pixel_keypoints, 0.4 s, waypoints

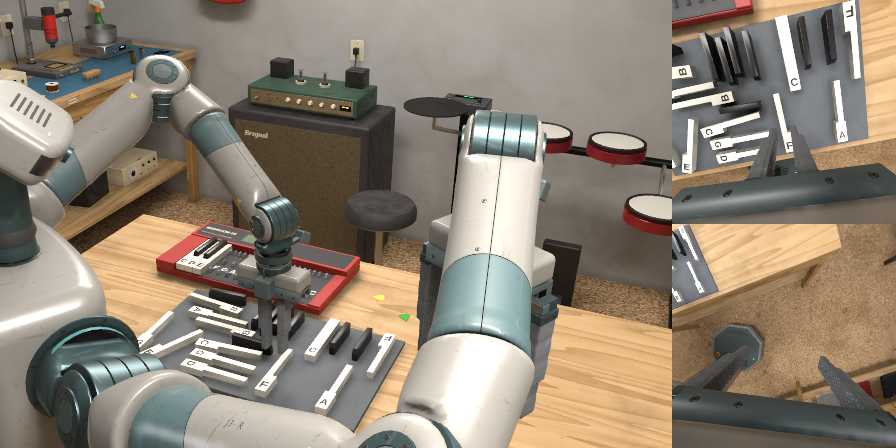R 151 162 827, -2 90 44, 63 35 -69, 128. L -116 227 1428, -3 90 43, 90 21 -39, 24. Base. Camera 1776, 2 -90 -44

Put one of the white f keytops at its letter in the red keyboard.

R647576500588671500689769500 L437631518447714518428704516 B500500500
